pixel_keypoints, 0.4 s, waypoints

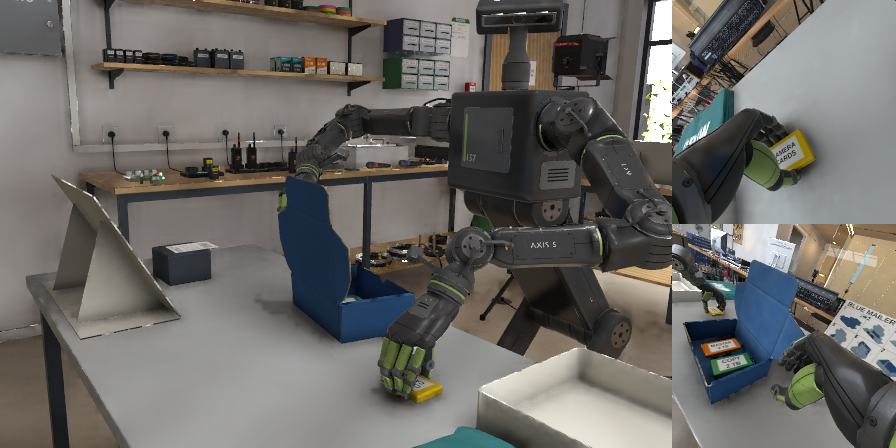R -66 -1 1334, 18 95 -24, -47 -13 -87, 30, tips 15 24 124, 21 69 125, 4 69 125, -13 70 121, -27 72 109. L 110 240 875, -2 98 20, 81 -10 58, 49, tips 15 -11 124, 21 -75 125, 4 -76 125, -13 -76 121, -27 -89 109. Base. Camera 1202, 1 -98 -20

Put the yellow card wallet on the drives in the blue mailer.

R444429519464494498444490504t500500500i500500500m500500499r500499500l500500500 L573620500583723495557737505t500470494i499516497m500509498r500504499l500500500 B500500500
